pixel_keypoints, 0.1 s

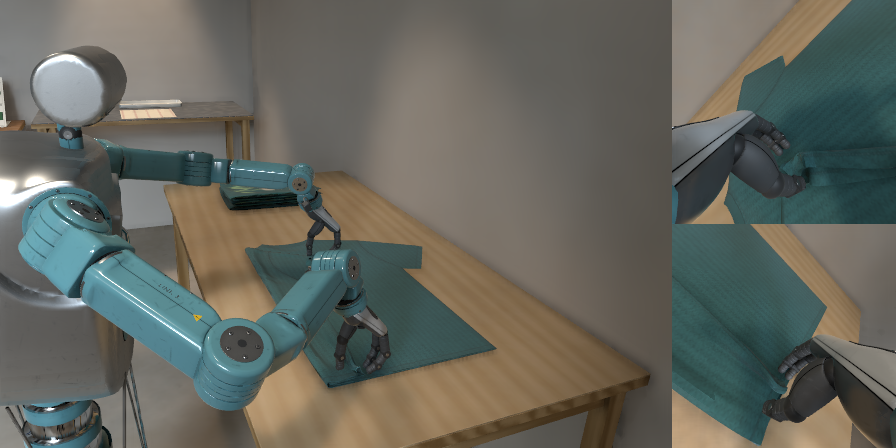R 37 268 1043, -26 93 25, 89 13 44, 45, tips 15 17 125, 21 77 125, 4 77 125. L -45 81 1522, -26 93 25, -89 -13 -44, 45, tips 15 -17 125, 21 -77 126, 4 -76 125. Base. Camera 649, 3 -93 -36

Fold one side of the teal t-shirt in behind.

R538622502507704503533705500t500500500i500500500m500500500 L495481501476539502493542499t500499500i500501500m500500500
